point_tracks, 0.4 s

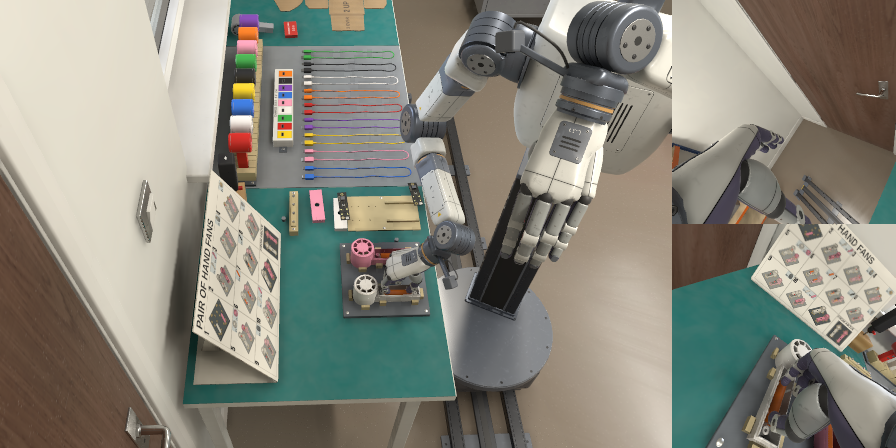R 154 163 1501, -3 61 79, -100 0 -4, 24, tips 13 20 124, 15 73 126, 6 43 74, -10 40 66, -21 39 59. L 231 -10 744, -3 60 80, 41 -72 55, 96, tips 15 12 123, 21 -106 124, 4 -106 125, -13 -107 122, -28 -104 102. Base. Camera 1342, 2 -60 -80
0: (403.4, 261.8, 1.406)
1: (406.3, 288.9, 1.502)
2: (388.7, 289.1, 1.500)
3: (0.013, 0.020, 0.124)
4: (0.015, 0.073, 0.126)
5: (0.006, 0.043, 0.074)
6: (-0.010, 0.040, 0.066)
7: (-0.021, 0.039, 0.059)
10: (554.7, 145.6, 0.648)
11: (534.7, 182.0, 0.776)
12: (511.8, 249.9, 0.712)
13: (0.015, 0.012, 0.123)
14: (0.021, -0.106, 0.124)
15: (0.004, -0.106, 0.125)
16: (-0.013, -0.107, 0.122)
17: (-0.028, -0.104, 0.102)
base: (0.000, 0.000, 0.000)

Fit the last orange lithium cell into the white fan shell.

0: (402.5, 264.6, 1.419)
1: (405.8, 290.9, 1.515)
2: (388.0, 291.2, 1.514)
3: (0.017, 0.019, 0.125)
4: (0.014, 0.074, 0.126)
5: (0.006, 0.043, 0.075)
6: (-0.010, 0.040, 0.067)
10: (552.4, 146.6, 0.647)
11: (533.0, 182.7, 0.776)
12: (509.9, 250.9, 0.711)
